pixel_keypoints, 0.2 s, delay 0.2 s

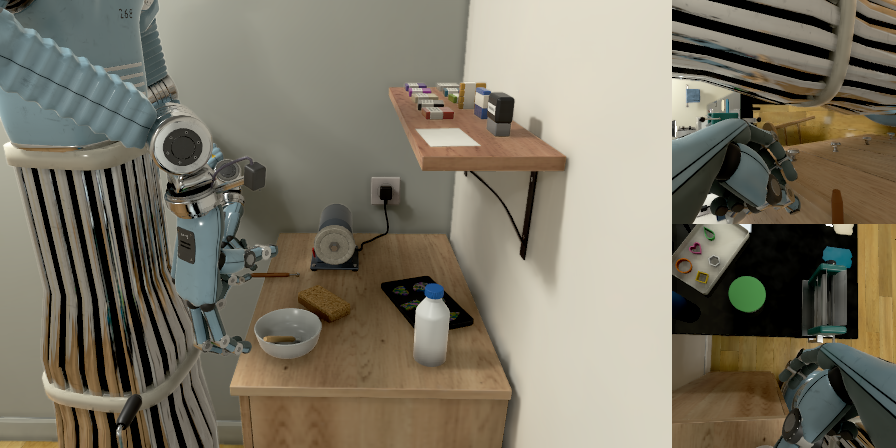R -113 100 710, 55 21 81, -31 95 -3, 108, tips 16 23 127, 26 156 127, 7 155 128, -9 63 71, -21 61 63. L -212 112 1256, 70 67 24, 37 -63 68, 19, tips 16 -72 127, 26 -107 127, 7 -107 127, -9 -63 72, -20 -61 62. Camera 616, -1 -93 -38

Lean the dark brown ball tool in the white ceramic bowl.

R348593500t500500500i500500500m500500500r500500500l501500500 L362535511410560502402583505t500503500i500500500m500500500r500500501l501500500
